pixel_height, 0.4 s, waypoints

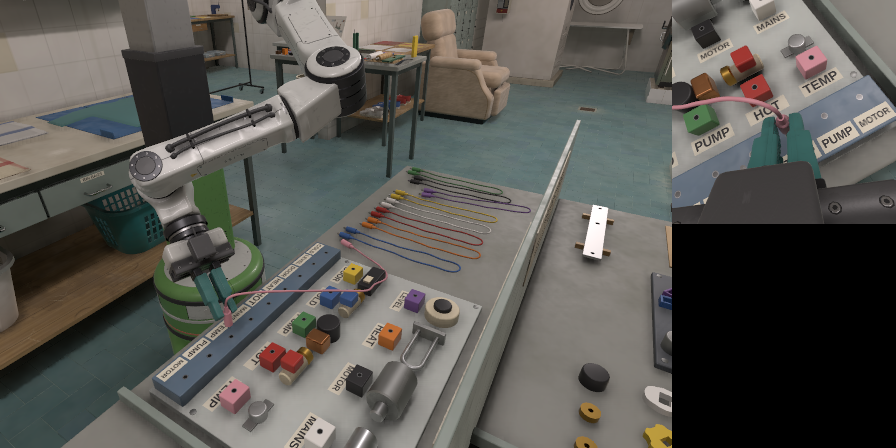R -179 448 504, 46 68 -57, -78 0 -63, 11. Base. Camera 535, 0 50 86, 100 1 0

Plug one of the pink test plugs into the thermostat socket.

R224318065500500500489 B500500500
